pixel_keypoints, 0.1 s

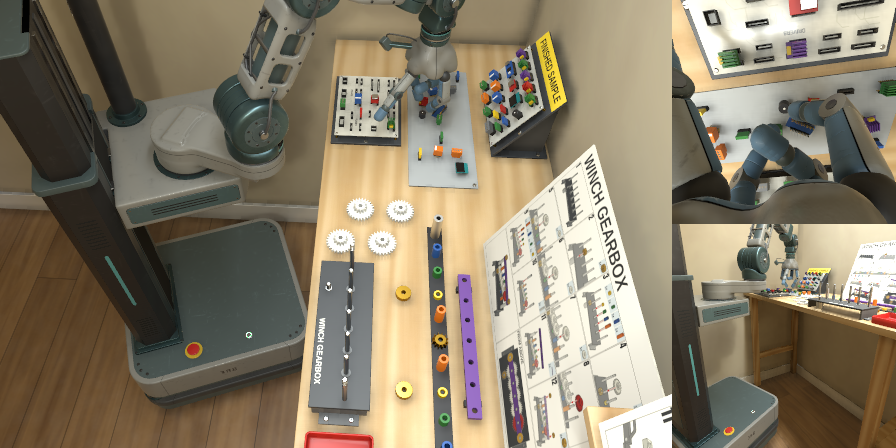R 196 -274 1275, 1 59 81, 83 -45 33, 85, tips 0 -126 136, 20 0 158, 0 -23 109, -20 0 158. Base. Camera 1725, -1 -59 -81

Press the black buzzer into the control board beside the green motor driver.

R594247500570326501604301499t500500500i500500500m500500500r500500500 B500500500
